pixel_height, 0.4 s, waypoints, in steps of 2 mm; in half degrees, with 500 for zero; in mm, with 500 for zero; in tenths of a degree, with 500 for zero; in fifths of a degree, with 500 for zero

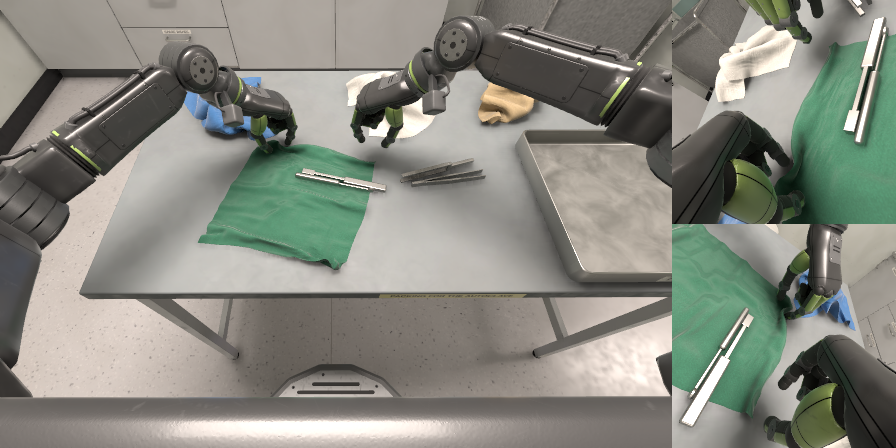R 72 444 466, 0 100 1, -95 -1 31, 18, tips 14 24 124, 16 70 126, 6 44 74, -10 40 66, -22 39 59. L -119 481 492, 0 100 0, -85 0 -53, 16, tips 15 -25 124, 15 -69 125, 7 -43 74, -10 -40 66, -21 -39 60. Base. Head 0 58. Camera 1326, 0 85 53, 100 0 0

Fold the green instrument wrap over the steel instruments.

R373138442500500500499t500500500i499500500m500500500r500500500l500500500 L266132438500500500499t500500500i500500500m500500500r500500500l501500500 B500500500
